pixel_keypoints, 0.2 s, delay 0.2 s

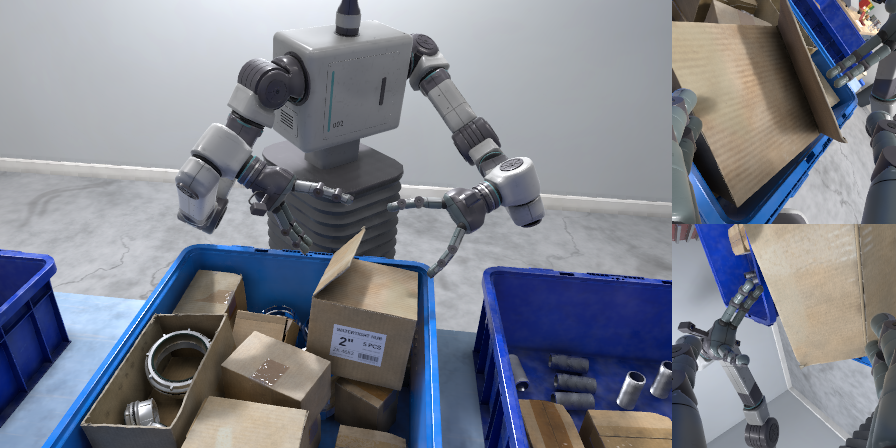R -24 -3 980, 81 57 17, -54 59 60, 126, tips 0 -75 146, 12 74 147, -12 74 147. L 152 27 1000, -87 49 -7, -49 -83 28, 126, tips 0 75 145, 12 -74 147, -12 -74 147. Camera 855, 1 -86 -50

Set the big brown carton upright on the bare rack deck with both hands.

R430476508502494509463558508 L622502517551498517589592518
